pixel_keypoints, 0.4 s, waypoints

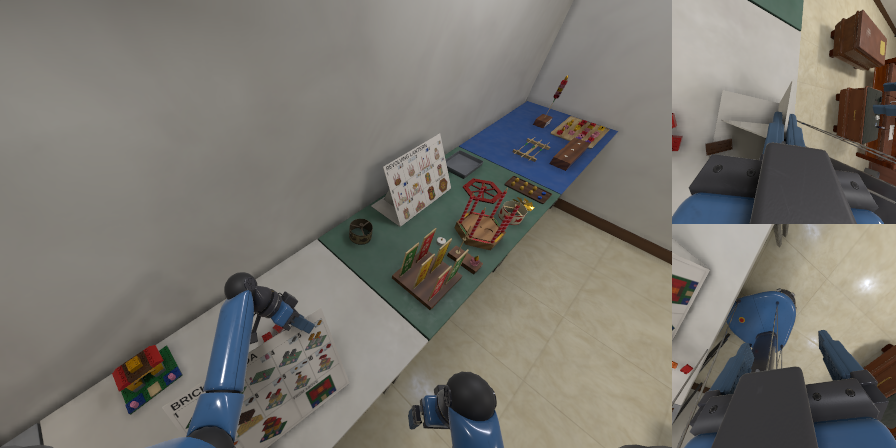R 221 438 649, 0 68 73, 100 2 -2, 94. L -79 279 805, 65 57 50, 50 17 -85, 7. Base. Camera 1025, 0 -68 -73

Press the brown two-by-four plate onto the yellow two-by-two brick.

R614775500 L439623503473653508471649499 B500500500
